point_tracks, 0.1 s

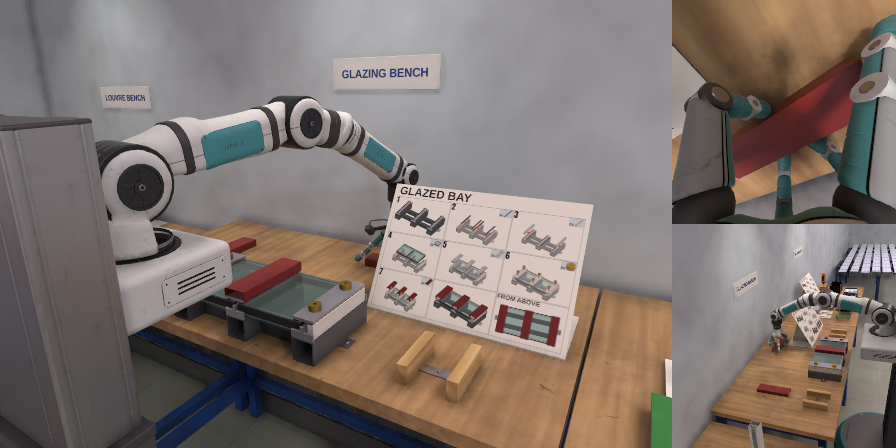R 178 113 1317, 2 96 29, 47 -27 84, 58, tips 0 -38 138, 113 -36 129, 22 30 138, -21 30 137, -113 -37 129. Base. Camera 512, -2 -95 -30
0: (400.0, 222.5, 1.281)
1: (394.0, 268.7, 1.284)
2: (404.1, 259.1, 1.349)
3: (0.000, -0.038, 0.138)
4: (0.113, -0.036, 0.129)
5: (0.022, 0.030, 0.138)
6: (-0.021, 0.030, 0.137)
7: (-0.113, -0.037, 0.129)
base: (0.000, 0.000, 0.000)

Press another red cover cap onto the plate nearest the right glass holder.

0: (400.1, 222.1, 1.281)
1: (395.1, 267.2, 1.291)
2: (403.1, 259.7, 1.342)
3: (0.000, -0.026, 0.136)
4: (0.107, -0.035, 0.134)
5: (0.016, 0.022, 0.136)
6: (-0.016, 0.022, 0.136)
7: (-0.107, -0.035, 0.134)
